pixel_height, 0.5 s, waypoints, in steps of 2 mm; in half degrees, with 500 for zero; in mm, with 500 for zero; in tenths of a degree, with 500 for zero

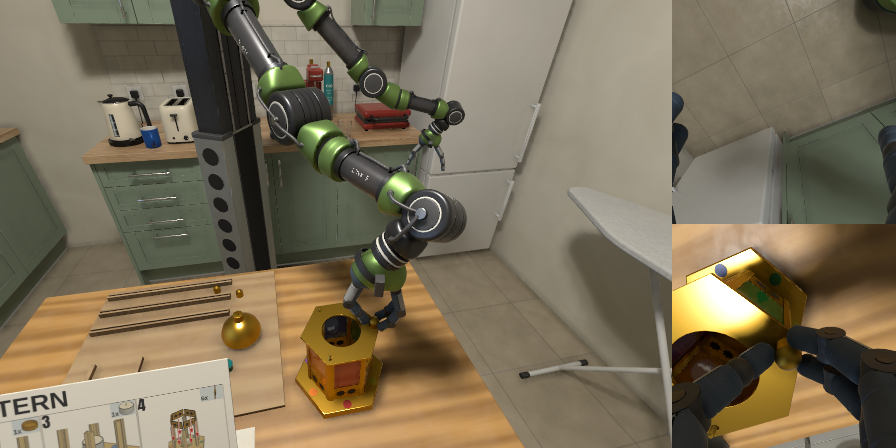R 73 463 398, -1 100 0, 100 1 -9, 11, tips 0 -15 145, 12 11 145, -12 15 146. L 396 531 1306, 0 100 0, -95 0 31, 126, tips 0 75 145, 12 -74 147, -12 -74 147. Base. Camera 1484, 1 54 84, 100 -1 0

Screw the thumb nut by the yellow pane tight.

R372318510500502500505t500497500i500504500m500501500 L425163477500500500500 B500500500
